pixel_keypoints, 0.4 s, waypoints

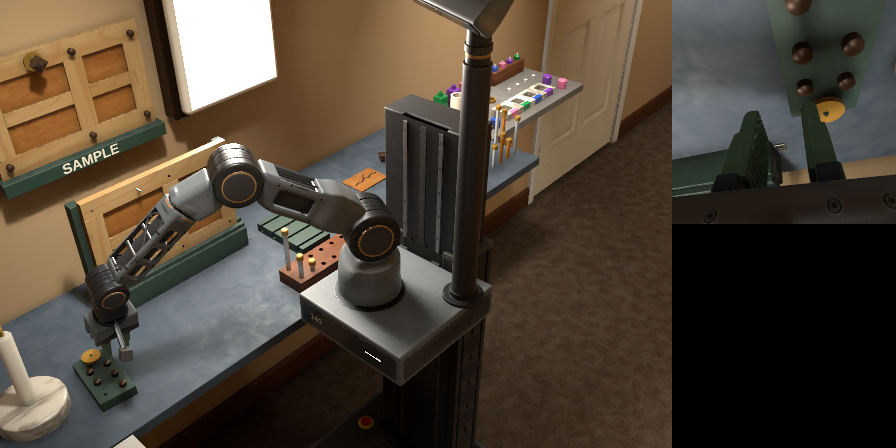R -475 253 1556, -15 68 71, -77 37 -52, 29. Base. Camera 1964, -5 -83 -56

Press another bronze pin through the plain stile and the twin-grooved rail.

R266637479290694468268711468 B500500500
